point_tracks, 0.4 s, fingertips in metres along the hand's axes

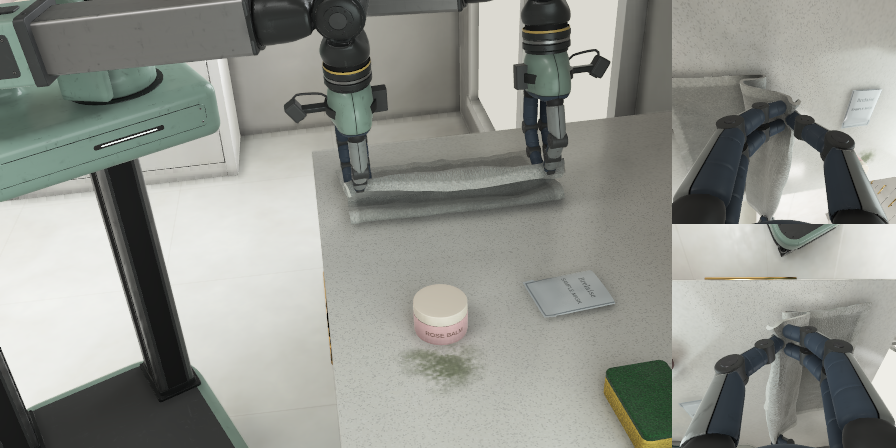R 30 -62 1108, 10 77 63, -13 -62 77, 0, tips 0 -8 146, 12 7 147, -12 7 147. L 284 -87 1103, 11 92 37, 10 37 -93, 0, tips 0 9 146, 12 -6 146, -12 -6 147. Camera 641, -9 -83 -55
0: (349.3, 99.7, 1.032)
1: (358.2, 180.9, 1.100)
2: (356.0, 172.4, 1.116)
3 thumb: (0.000, -0.008, 0.146)
4 index: (0.012, 0.007, 0.147)
5 middle: (-0.012, 0.007, 0.147)
10: (545.6, 69.7, 1.058)
11: (549.0, 160.6, 1.094)
12: (544.0, 156.3, 1.112)
13 thumb: (0.000, 0.009, 0.146)
14 index: (0.012, -0.006, 0.146)
15 middle: (-0.012, -0.006, 0.147)

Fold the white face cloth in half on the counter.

0: (343.6, 63.3, 1.047)
1: (352.7, 145.8, 1.115)
2: (350.6, 137.9, 1.131)
3 thumb: (0.000, 0.019, 0.131)
4 index: (0.012, -0.012, 0.137)
5 middle: (-0.012, -0.012, 0.137)
10: (537.9, 35.2, 1.071)
11: (541.7, 126.2, 1.106)
12: (536.8, 122.5, 1.125)
13 thumb: (0.000, -0.017, 0.131)
14 index: (0.012, 0.012, 0.137)
15 middle: (-0.012, 0.014, 0.136)
